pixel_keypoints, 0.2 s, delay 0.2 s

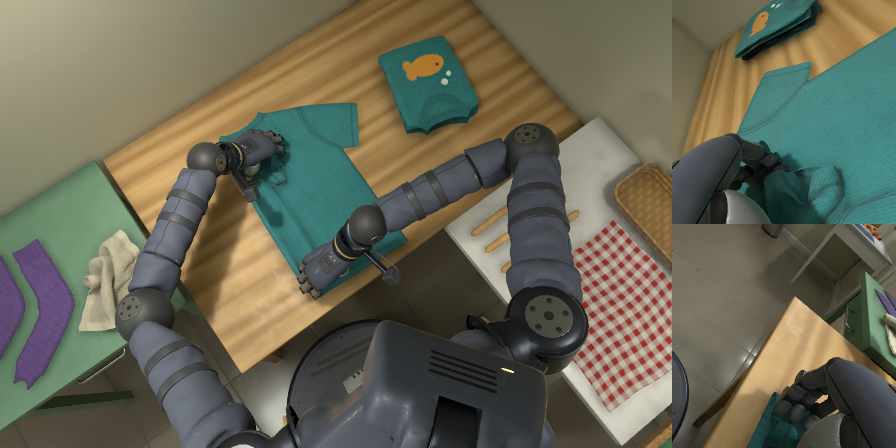R -18 123 1176, 0 26 97, -81 56 -16, 34, tips 15 25 123, 21 73 125, 4 74 125, -13 73 122, -28 76 110. L -160 -131 1248, 1 26 97, -70 69 -18, 78, tips 15 -1 125, 21 -92 126, 4 -95 126, -12 -95 122, -27 -96 106. Base. Camera 1990, 0 -26 -96

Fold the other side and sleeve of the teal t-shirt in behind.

R493558470497570471490579476t501516495i500488497m500491498r500493500l500494500 L420376486417423489438394485t500485500i500514500m500519500r500518500l500517503 B500500500
